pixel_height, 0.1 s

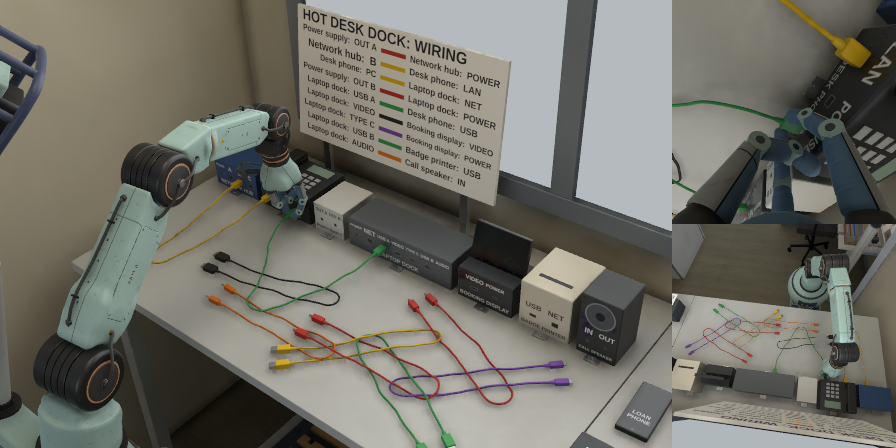R -186 1132 1648, 7 99 8, 69 -10 72, 22, tips 0 28 102, 13 4 148, -14 4 148. Base. Camera 1179, -4 58 81, 100 7 0

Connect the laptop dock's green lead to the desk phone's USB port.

R288210047503500498485t500500499i478498489m522499490
